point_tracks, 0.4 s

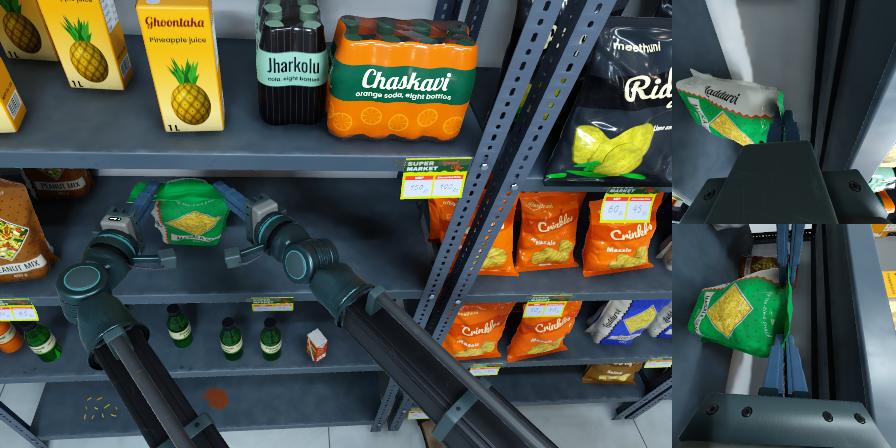R -204 -60 829, -70 -48 53, 7 -78 -62, 2. L -320 -58 818, 9 -64 76, 6 -76 -65, 3. Camera 1781, 8 -67 -74
0: (261.7, 221.8, 0.766)
1: (220.5, 194.2, 0.835)
2: (219.5, 184.0, 0.822)
10: (122.7, 235.2, 0.727)
11: (151.3, 184.5, 0.810)
12: (153.8, 194.9, 0.825)

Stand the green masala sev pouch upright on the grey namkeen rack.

0: (260.2, 231.3, 0.765)
1: (220.5, 208.6, 0.842)
2: (219.6, 198.8, 0.832)
10: (122.3, 245.6, 0.727)
11: (152.4, 199.7, 0.820)
12: (154.4, 209.2, 0.831)
